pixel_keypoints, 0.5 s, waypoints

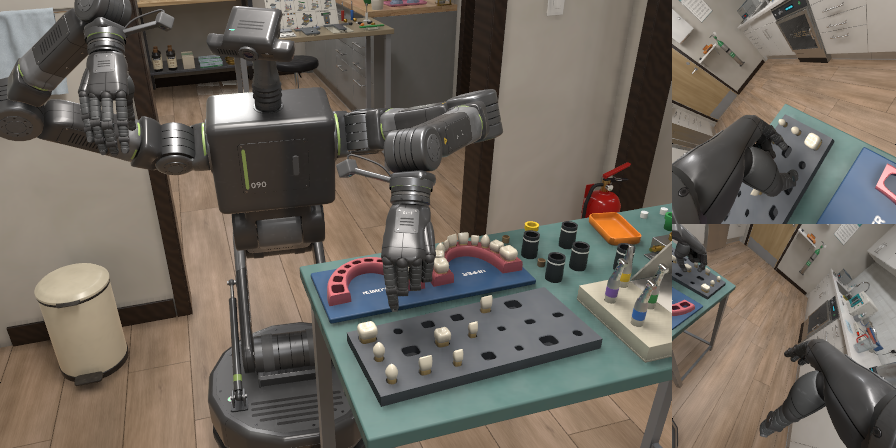R -361 -153 1018, 4 88 47, 15 46 -87, 96, tips 15 -12 123, 21 106 124, 4 106 125, -13 107 122, -28 104 102. L 93 107 913, 3 88 48, 17 -48 86, 20, tips 15 -22 124, 15 -72 126, 6 -43 74, -10 -40 64, -22 -39 58. Base. Camera 617, -4 -88 -47

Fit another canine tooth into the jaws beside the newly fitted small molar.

R275262500t500500500 L555573392551668398559693399t500500500i500500500m500500500r500500501l500500501 B500500500
